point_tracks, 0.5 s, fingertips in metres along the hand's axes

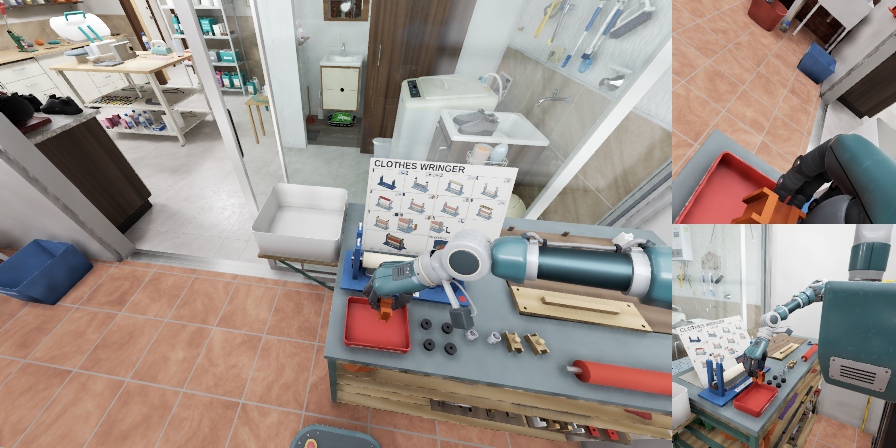R 112 183 529, 0 69 72, -99 -12 11, 20, tips 15 30 124, 21 64 126, 4 65 125, -12 56 120, -28 60 109. Base. Camera 637, 0 -69 -72
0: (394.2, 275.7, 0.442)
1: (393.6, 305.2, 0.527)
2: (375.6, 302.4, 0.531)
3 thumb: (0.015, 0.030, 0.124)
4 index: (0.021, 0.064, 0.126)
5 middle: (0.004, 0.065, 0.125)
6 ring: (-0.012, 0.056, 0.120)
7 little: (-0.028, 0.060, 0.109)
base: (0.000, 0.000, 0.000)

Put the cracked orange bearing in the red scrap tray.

0: (393.6, 290.9, 0.459)
1: (389.8, 316.5, 0.545)
2: (378.9, 314.8, 0.548)
3 thumb: (0.017, 0.049, 0.118)
4 index: (0.021, 0.049, 0.121)
5 middle: (0.004, 0.059, 0.123)
6 ring: (-0.012, 0.055, 0.120)
7 little: (-0.027, 0.060, 0.109)
